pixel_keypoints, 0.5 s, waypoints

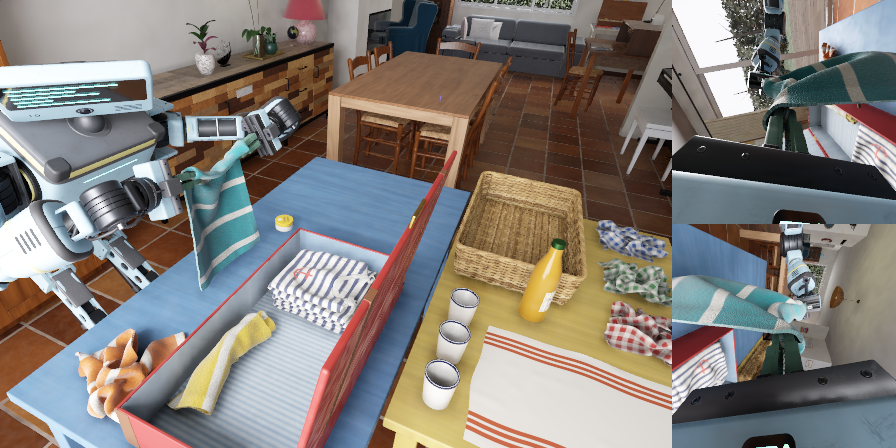R -309 -98 903, 41 -32 86, -21 -94 -25, 4. L -236 -180 1034, -44 61 -66, 36 79 49, 5. Base. Camera 740, 4 -84 -54

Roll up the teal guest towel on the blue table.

R317460504360444505361433502 L433364502407401503407393503 B500500500
